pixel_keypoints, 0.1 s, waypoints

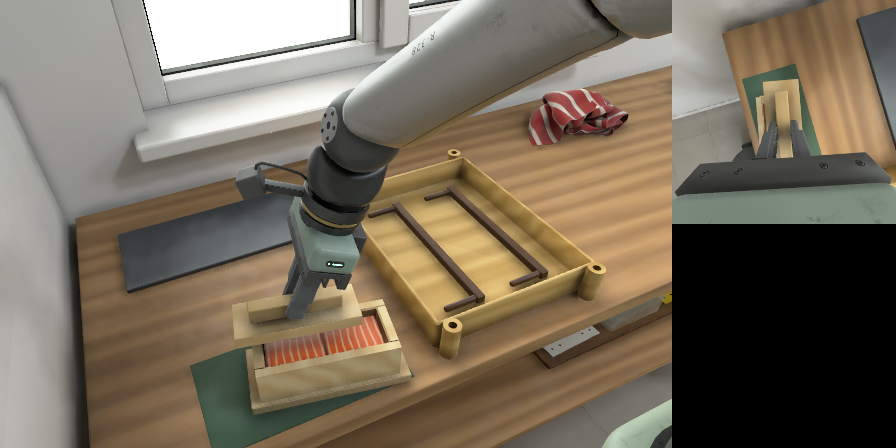R -47 88 589, -32 78 53, -22 -61 76, 17. Base. Camera 1384, -3 -78 -63

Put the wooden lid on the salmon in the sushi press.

R515500502484635506478606497 B501500500
